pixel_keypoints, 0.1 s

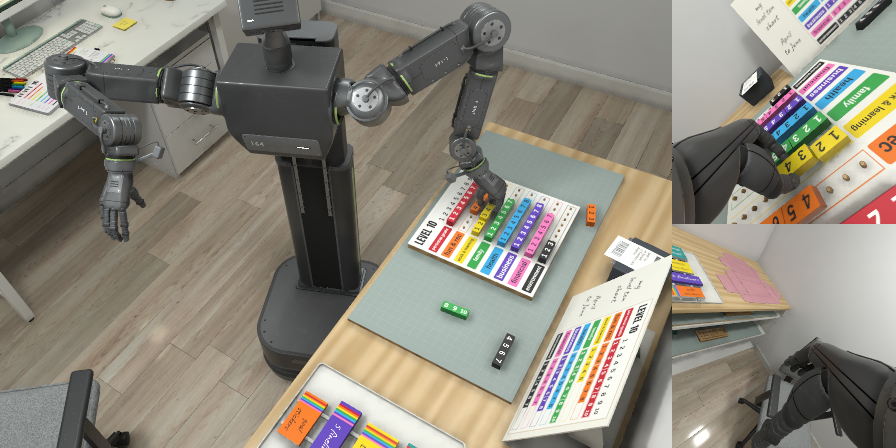R -448 -8 1359, 7 66 75, -21 74 -64, 81, tips 13 -10 103, 18 89 104, 3 90 105, -11 90 102, -24 88 86. L 405 -39 1632, 7 66 75, -84 -36 41, 8, tips 13 -24 105, 13 -52 105, 5 -37 59, -8 -31 53, -18 -33 47. Base. Camera 2099, -8 -66 -75

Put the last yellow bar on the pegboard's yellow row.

R279436500t500500500 L656431503647478502654481504t501491498i501508498m500500500r499499499l500500500 B500500500
